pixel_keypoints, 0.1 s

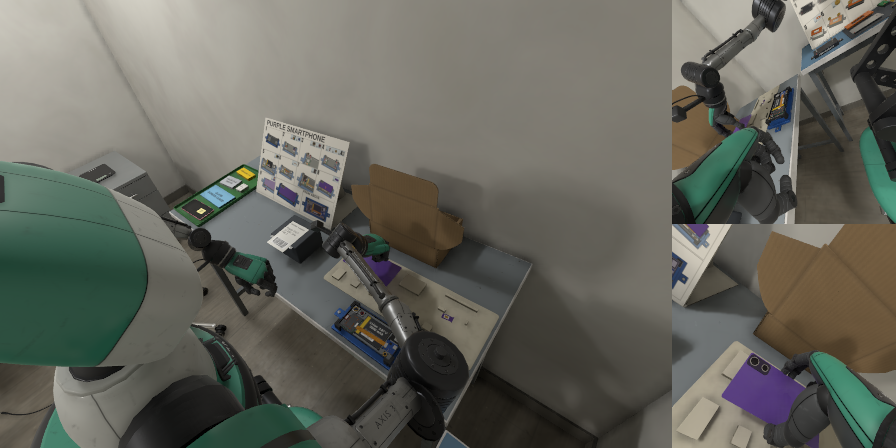R 97 110 901, 15 71 68, 68 -58 45, 70, tips 15 4 124, 23 88 125, 6 90 125, -10 41 60, -21 40 54. L -191 191 855, 27 73 63, -92 1 38, 8, tips 17 -31 106, 18 -63 107, 6 -44 74, -10 -40 66, -21 -39 60. Base. Camera 760, -14 -73 -67

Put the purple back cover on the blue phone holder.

R530536452524594458542567453t500506500i500496500m500499500r500500500l501500500 L409561500423604501434605498t500500501i500500500m500500500r500500500l501500500 B500500500
